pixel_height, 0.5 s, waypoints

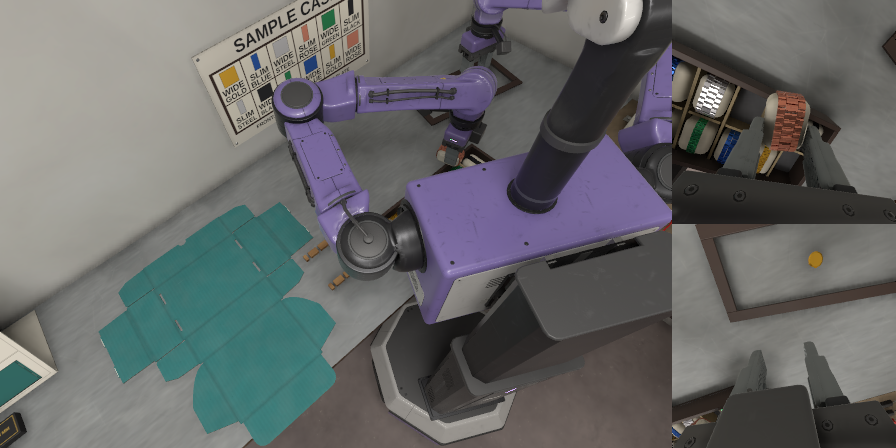R 302 693 854, 0 100 0, 89 0 46, 44. L 222 720 613, 3 99 13, 54 -13 83, 44. Base. Camera 846, -8 86 51, 100 10 0

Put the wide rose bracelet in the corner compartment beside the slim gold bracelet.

R472073152 L505161113500532499486 B500500500
